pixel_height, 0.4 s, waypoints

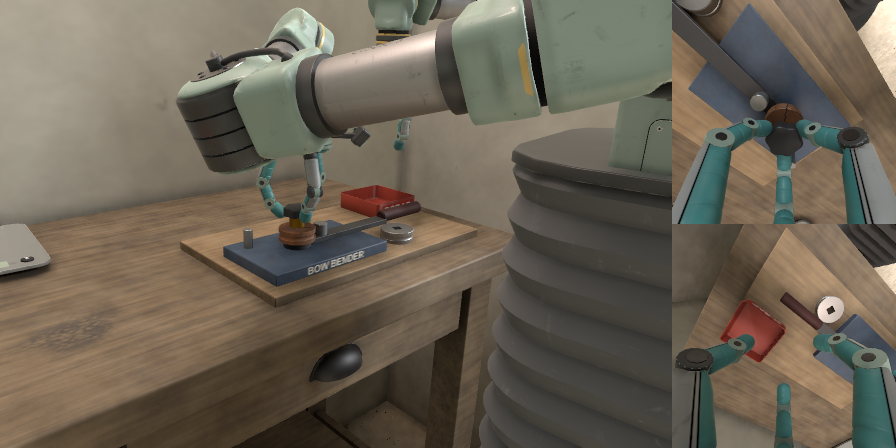R 98 159 980, 0 100 0, -65 0 -76, 75, tips 0 -46 147, 40 23 146, -40 23 146. L -50 239 781, 0 100 0, 47 0 -88, 32, tips 0 24 145, 20 -12 145, -23 -13 146. Base. Camera 331, 1 32 95, 100 -3 0

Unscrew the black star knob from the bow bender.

R387137172500500500501t500499500i500500500m500500500 L296208093500521500508t500505500i504498500m496498500 B500500500
